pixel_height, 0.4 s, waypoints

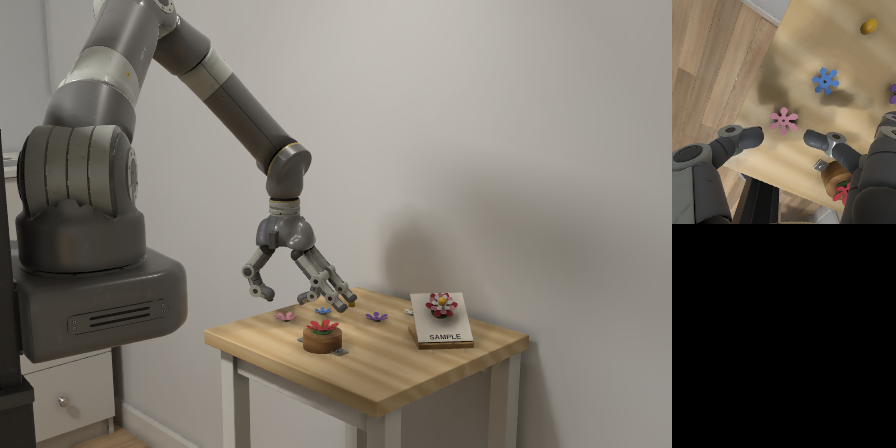R -97 458 1463, 0 100 2, 95 0 -32, 48, tips 0 -37 158, 30 124 158, 0 35 160, -30 123 158. Base. Camera 500, 0 20 98, 100 0 0

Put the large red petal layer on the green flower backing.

R285306029499499500499t500501500i500501499m500499500r500501499 B500500500
